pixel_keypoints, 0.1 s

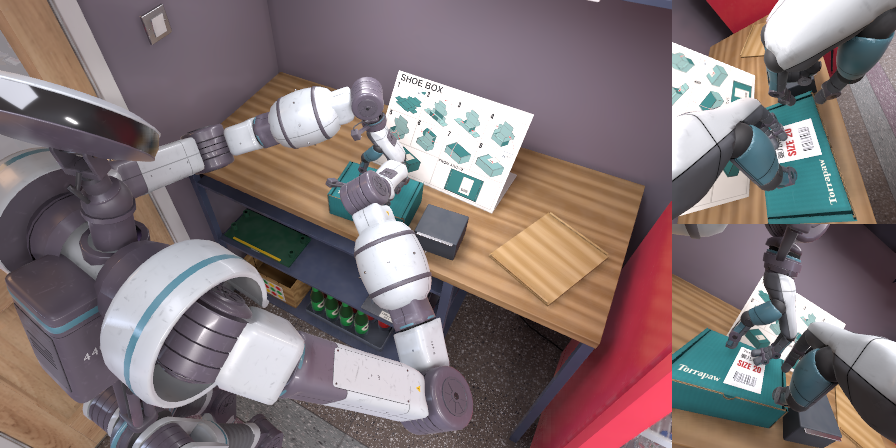R 149 -80 1277, 18 40 90, 56 -80 24, 17, tips 21 32 153, 23 84 155, 9 54 93. L 112 -136 1362, -31 55 78, -93 -34 -14, 50, tips 22 -25 153, 29 -99 156, 6 -91 155. Base. Camera 1953, -6 -64 -77

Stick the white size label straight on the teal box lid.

R574420484571465483578445487t500497500i499504500m500500499 L553394499526429499546441498t500500500i501508499m500501499 B500500500
